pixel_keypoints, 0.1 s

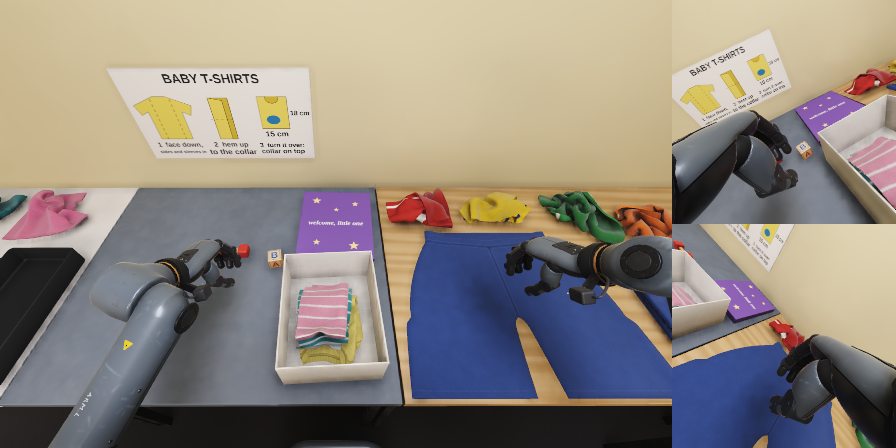R 373 109 576, 1 66 75, -26 -72 64, 30, tips 17 24 123, 26 70 125, 6 70 124, -15 70 121. L -226 103 623, 26 50 82, 0 85 -52, 24, tips 17 -27 123, 25 -67 125, 6 -67 124, -14 -67 121. Base. Head 0 49. Camera 748, 0 -66 -75

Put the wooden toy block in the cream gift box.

R720528490694596495679569489t500500500i501501499m500501500r500499500 L357536490392588490396556495t500500500i500499499m500500500r500500500 B520500500 E500500
